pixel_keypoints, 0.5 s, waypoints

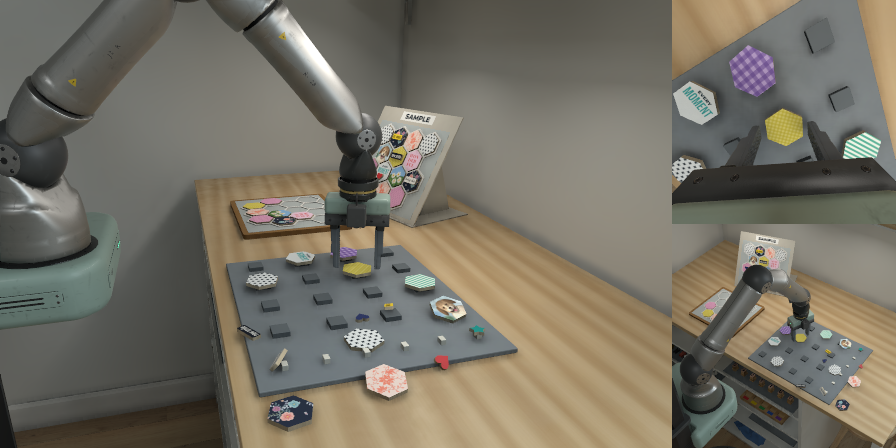R 38 66 972, 0 95 32, 100 3 -9, 62. Camera 1230, 0 -95 -32

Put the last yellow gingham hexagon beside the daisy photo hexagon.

R521462502497557502543559502
